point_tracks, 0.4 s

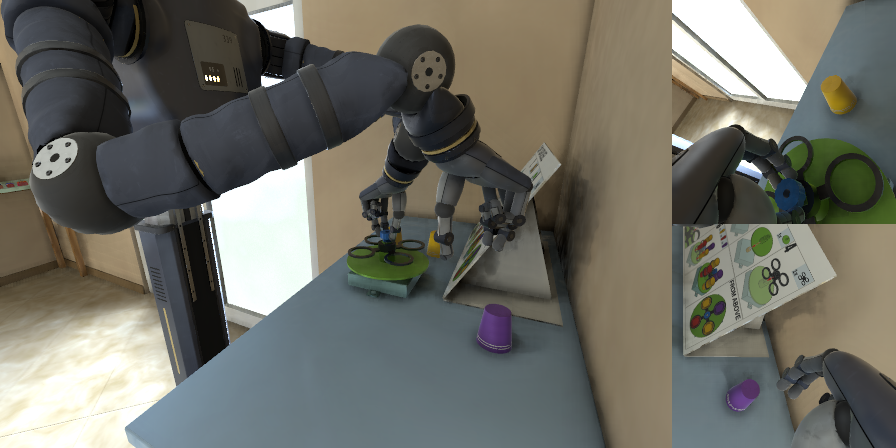R 171 24 403, 4 95 31, 93 -15 34, 60, tips 15 10 124, 24 84 125, 6 84 125, -10 40 66, -21 39 59. L 109 17 675, 3 95 30, 41 26 -88, 23, tips 15 -28 124, 24 -66 125, 6 -65 125, -10 -43 56, -22 -42 51. Base. Camera 336, -4 -95 -30
0: (479.1, 144.8, 0.365)
1: (444.5, 248.0, 0.389)
2: (493.9, 236.9, 0.416)
3: (0.015, 0.010, 0.124)
4: (0.024, 0.084, 0.125)
5: (0.006, 0.084, 0.125)
6: (-0.010, 0.040, 0.066)
7: (-0.021, 0.039, 0.059)
10: (387.3, 174.4, 0.639)
11: (392.1, 234.0, 0.657)
12: (381.0, 228.3, 0.694)
13: (0.015, -0.028, 0.124)
14: (0.024, -0.066, 0.125)
15: (0.006, -0.065, 0.125)
16: (-0.010, -0.043, 0.056)
17: (-0.022, -0.042, 0.051)
base: (0.000, 0.000, 0.000)

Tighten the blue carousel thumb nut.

0: (478.3, 144.8, 0.366)
1: (443.8, 247.8, 0.390)
2: (493.4, 236.8, 0.417)
4: (0.024, 0.085, 0.125)
10: (386.8, 174.4, 0.640)
11: (388.9, 233.4, 0.661)
12: (383.8, 228.7, 0.691)
13: (0.014, -0.035, 0.122)
14: (0.023, -0.061, 0.124)
15: (0.006, -0.063, 0.124)
base: (0.000, 0.000, 0.001)
